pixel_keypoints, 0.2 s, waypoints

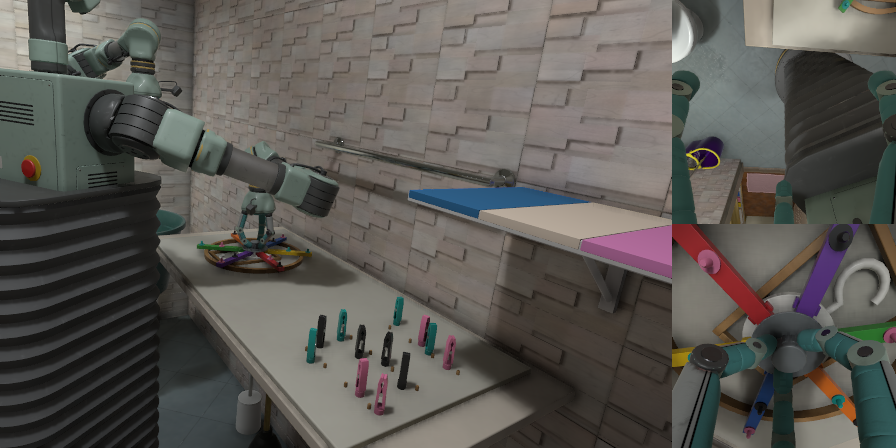R -222 53 1267, -9 97 24, -82 -20 53, 24, tips 0 -15 147, 20 10 146, -20 11 146. L -518 -247 1210, -10 96 25, 93 18 -33, 142, tips 0 82 147, 71 -41 147, -71 -41 147. Base. Camera 1279, 10 -96 -25

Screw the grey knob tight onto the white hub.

R422465501426530499413524503t500498500i501501500m499501500 L308292501332367501285356501 B500500500
